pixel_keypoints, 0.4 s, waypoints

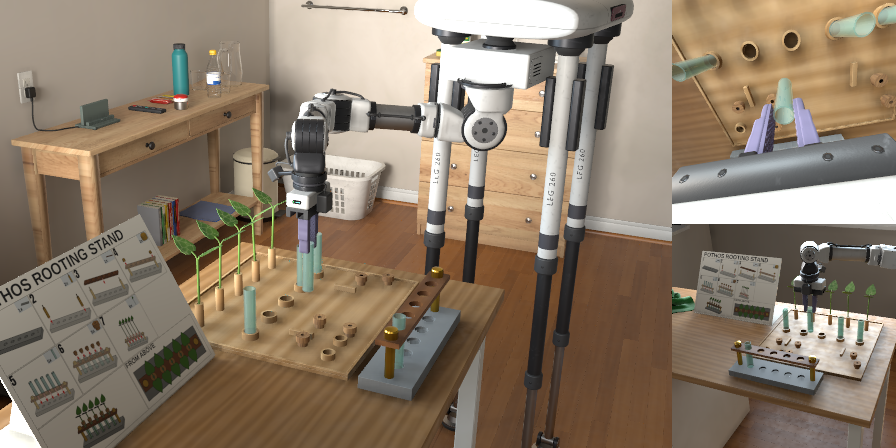R -56 41 1616, -3 94 35, 38 -31 87, 23. Base. Camera 775, 2 -94 -35

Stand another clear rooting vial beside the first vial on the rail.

R524433431519528434526519431 B500500500
